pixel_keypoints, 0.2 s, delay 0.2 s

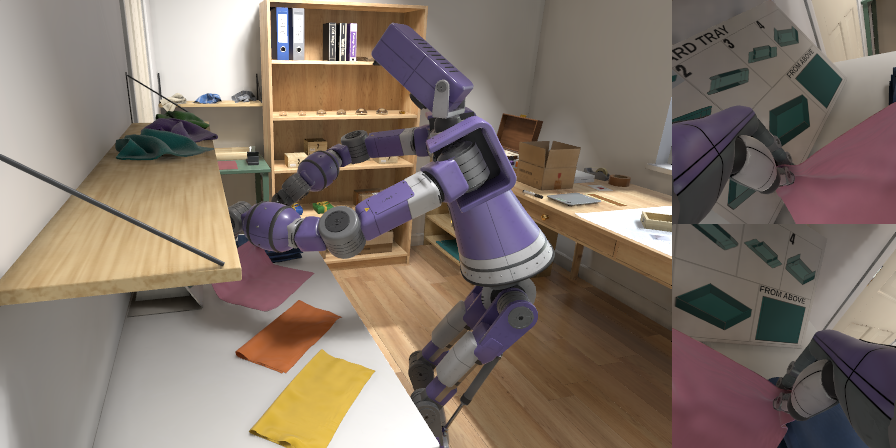R -256 53 1537, -17 96 23, -93 -23 30, 0, tips 14 42 124, 21 50 125, 4 49 125, -13 47 122. L -343 118 1349, -5 86 50, 89 27 -37, 0, tips 14 -43 124, 22 -51 126, 5 -49 125, -13 -47 121. Base. Camera 1460, 2 -94 -33

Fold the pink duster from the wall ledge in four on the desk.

R436466488433521489426519489t505532483i497478489m501492496r500500500 L387503485391560487386556487t505467482i497521489m500510495r500500500 B500500500
